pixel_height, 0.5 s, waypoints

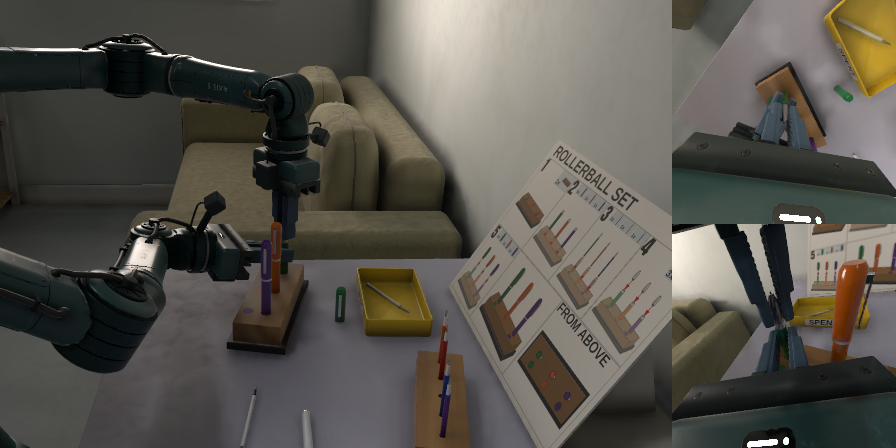R -62 468 984, 88 19 43, 44 -1 -90, 13. L -61 428 985, 0 100 0, 65 0 -76, 11. Base. Camera 548, 2 39 92, 100 -5 0

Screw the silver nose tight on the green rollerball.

R282252079499500499488 L284228119500583501489 B500500500
